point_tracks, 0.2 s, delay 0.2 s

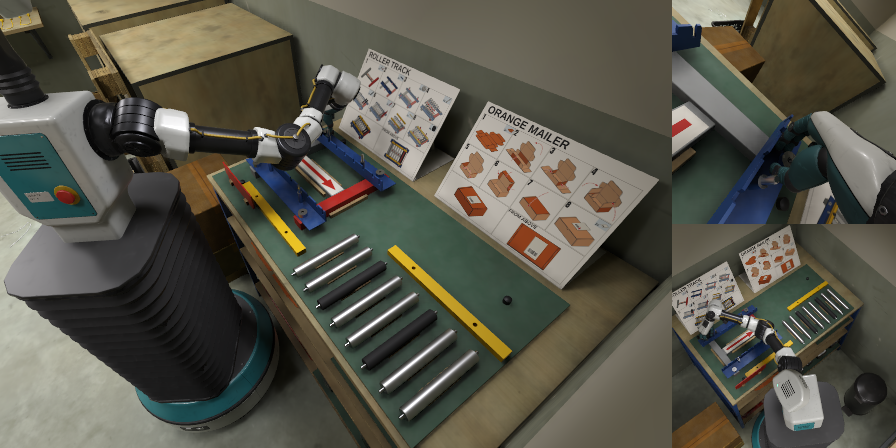R -39 -328 1265, 6 68 73, -70 -49 51, 21, tips 18 31 124, 24 65 126, 7 69 126, -10 41 65, -22 40 59. Base. Camera 757, -6 -68 -73
0: (321.2, 100.5, 1.178)
1: (328.0, 133.8, 1.255)
2: (320.1, 129.7, 1.276)
3: (0.018, 0.031, 0.124)
4: (0.024, 0.065, 0.126)
5: (0.007, 0.069, 0.126)
6: (-0.010, 0.041, 0.065)
7: (-0.022, 0.040, 0.059)
base: (0.000, 0.000, 0.000)

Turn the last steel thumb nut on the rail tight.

0: (326.3, 98.1, 1.188)
1: (332.9, 131.3, 1.265)
2: (324.9, 127.3, 1.286)
3: (0.015, 0.028, 0.124)
5: (0.006, 0.063, 0.124)
7: (-0.021, 0.040, 0.059)
base: (0.000, 0.000, -0.001)
